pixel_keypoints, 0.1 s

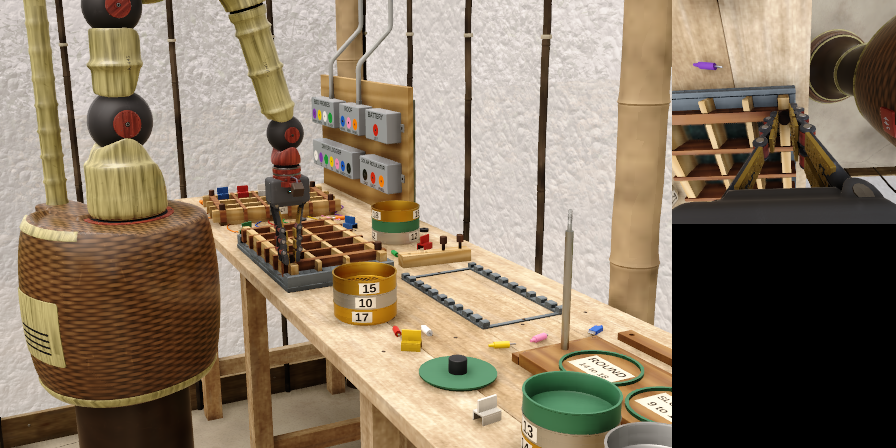R -105 68 1877, 3 97 25, -93 12 -36, 17. Base. Camera 605, -3 -97 -25

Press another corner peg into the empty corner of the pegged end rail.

R451469500463542501443546499 B500500500
